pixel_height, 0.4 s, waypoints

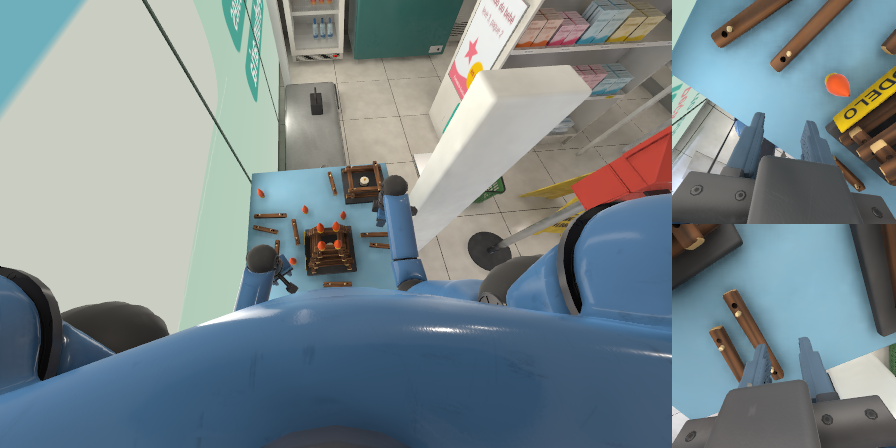R 175 792 382, 0 100 0, 20 0 98, 33. L -186 775 156, 0 100 0, 80 0 59, 42. Base. Camera 860, 0 91 42, 100 0 0

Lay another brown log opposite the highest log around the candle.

R379229052500473500500 L281276084 B500500500
